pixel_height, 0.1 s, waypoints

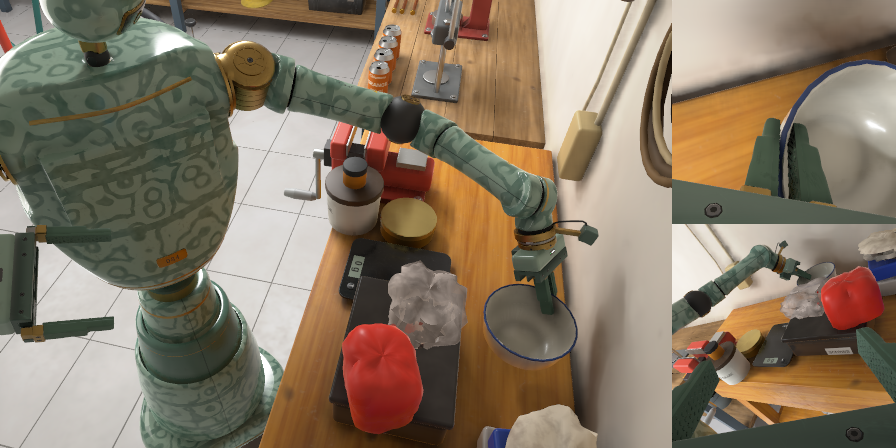R -286 516 406, 92 26 30, 22 28 -93, 110. L 395 774 553, 28 83 -49, -69 -18 -70, 9. Camera 878, 1 72 70, 100 -1 0

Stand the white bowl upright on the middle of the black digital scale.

R101276362 L549273140500499501491
